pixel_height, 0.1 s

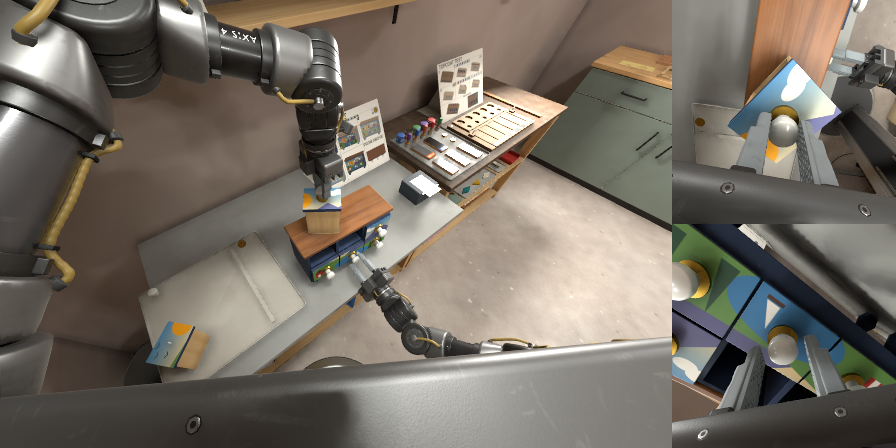R 73 706 358, -56 2 83, -53 76 -37, 40. L -34 421 416, 0 100 0, 56 0 -83, 26. Base. Camera 795, 0 81 59, 100 0 0

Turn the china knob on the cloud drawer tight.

R362267095511493469500 L322190370500563501474 B500500500
